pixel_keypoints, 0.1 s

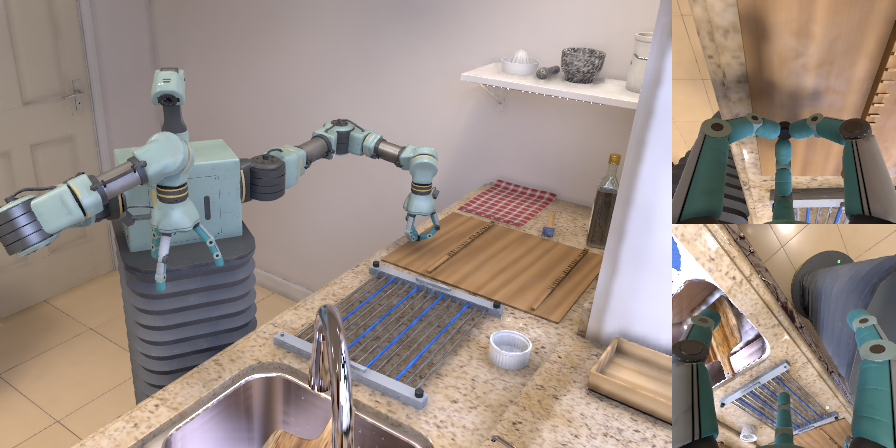R -322 84 1321, -3 91 42, 21 -41 89, 142, tips 0 -82 147, 71 41 147, -71 41 147. L 241 43 1920, -3 91 42, 99 7 -10, 12, tips 0 15 132, 12 -6 132, -11 -7 132. Base. Camera 1128, 2 -91 -42

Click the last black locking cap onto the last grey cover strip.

R338480500m500500500 L586460465586518466579517466t500486489i480510483m517511485 B500500500
